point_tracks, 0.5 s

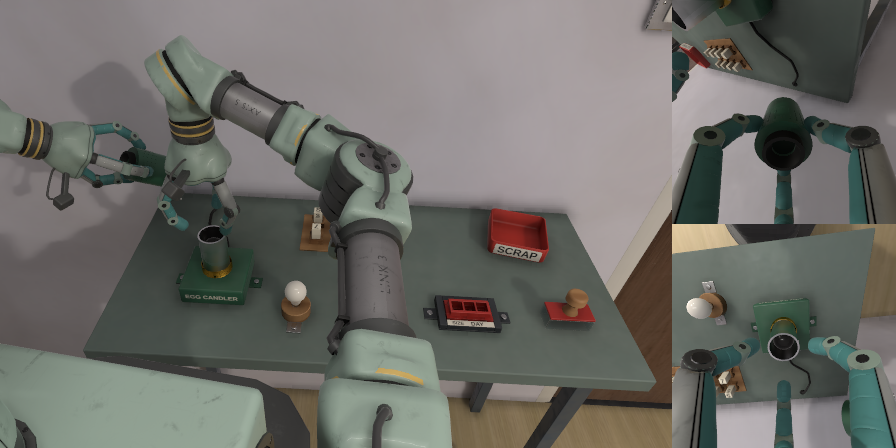R -206 -12 759, -4 76 65, -79 -42 45, 63, tips 0 -39 146, 34 20 147, -34 20 147. L -358 -107 846, 63 14 76, -66 61 43, 52, tips 0 34 146, 30 -17 146, -29 -17 146. Camera 641, 4 -76 -64
0: (196.0, 151.6, 0.681)
1: (224.7, 226.6, 0.740)
2: (190.4, 205.2, 0.778)
3: (0.000, -0.039, 0.146)
4: (0.034, 0.020, 0.147)
5: (-0.034, 0.020, 0.147)
10: (64.1, 145.9, 0.754)
11: (126.2, 176.7, 0.861)
12: (145.3, 150.0, 0.830)
13: (0.000, 0.034, 0.146)
14: (0.030, -0.017, 0.146)
15: (-0.029, -0.017, 0.146)

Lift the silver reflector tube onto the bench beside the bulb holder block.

0: (198.4, 166.6, 0.698)
1: (226.4, 238.9, 0.757)
2: (192.4, 217.1, 0.794)
3: (0.000, -0.040, 0.146)
10: (64.0, 145.8, 0.754)
11: (128.2, 174.0, 0.858)
12: (143.3, 152.7, 0.833)
13: (0.000, 0.008, 0.136)
14: (0.000, 0.001, 0.130)
15: (0.000, 0.001, 0.131)
